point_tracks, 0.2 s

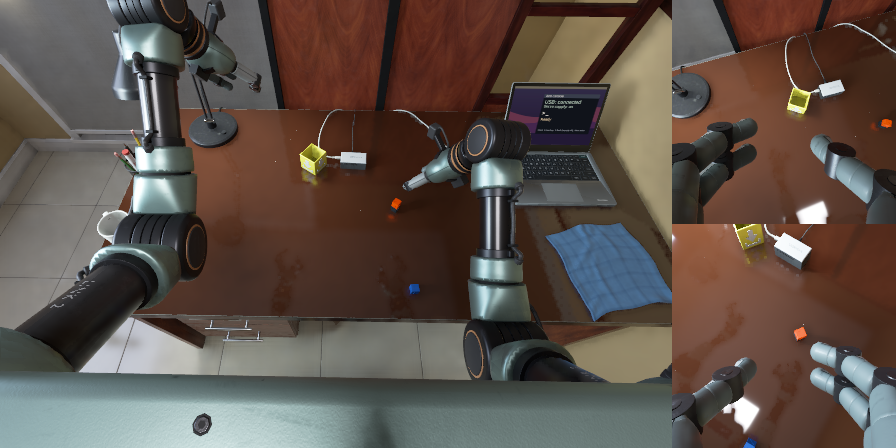R 188 -101 720, -26 11 96, 84 -47 28, 43, tips 0 -31 146, 12 29 147, -12 29 147. L -189 -282 637, 22 0 98, 92 33 -20, 43, tips 0 30 145, 12 -29 147, -12 -30 147. Camera 1555, 0 -51 -86
0: (450.5, 162.8, 0.605)
1: (407.4, 184.4, 0.712)
2: (428.8, 172.4, 0.729)
3: (0.000, -0.031, 0.146)
4: (0.012, 0.029, 0.147)
5: (-0.012, 0.029, 0.147)
10: (203.4, 50.3, 0.520)
11: (254.2, 85.9, 0.631)
12: (227.1, 78.3, 0.644)
13: (0.000, 0.030, 0.145)
14: (0.012, -0.029, 0.147)
15: (-0.012, -0.030, 0.147)

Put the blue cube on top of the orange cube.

0: (446.9, 191.2, 0.619)
1: (406.5, 205.9, 0.729)
2: (429.4, 195.9, 0.743)
4: (0.012, 0.030, 0.146)
10: (203.3, 50.2, 0.520)
11: (254.2, 85.8, 0.631)
12: (227.0, 78.2, 0.644)
13: (0.000, 0.031, 0.146)
